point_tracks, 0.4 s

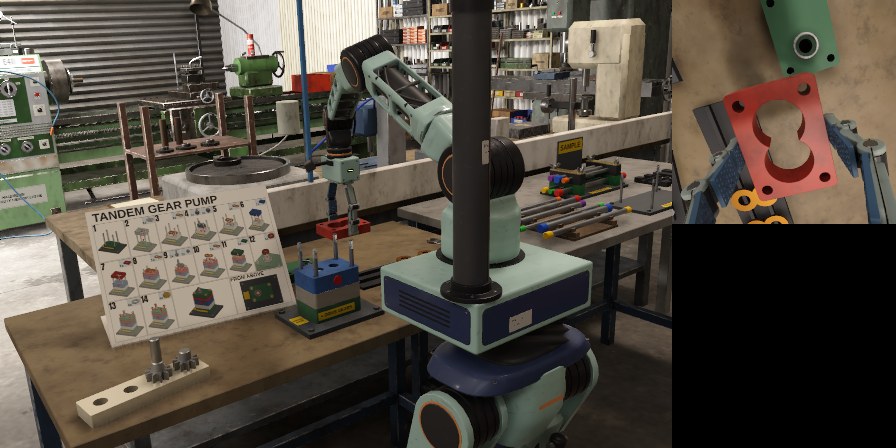R 18 1 1732, 5 96 29, -53 -22 82, 85. Base. Camera 608, -5 -96 -27
0: (339.8, 178.9, 1.698)
1: (353.0, 227.9, 1.689)
2: (331.4, 219.2, 1.776)
base: (0.000, 0.000, 0.000)

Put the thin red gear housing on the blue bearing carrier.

0: (335.9, 160.9, 1.594)
1: (349.1, 212.5, 1.589)
2: (328.3, 205.4, 1.666)
